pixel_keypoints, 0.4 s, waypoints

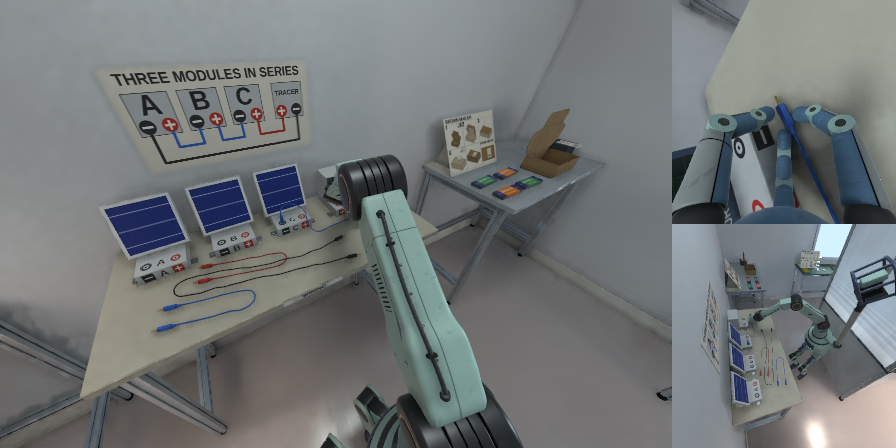R 115 -54 954, 45 21 87, -46 89 3, 25, tips 0 -21 146, 17 10 146, -17 10 146. Base. Camera 1443, 0 -77 -63

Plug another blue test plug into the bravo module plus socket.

R515469506527478505525484504t500522490i474485484m526485484
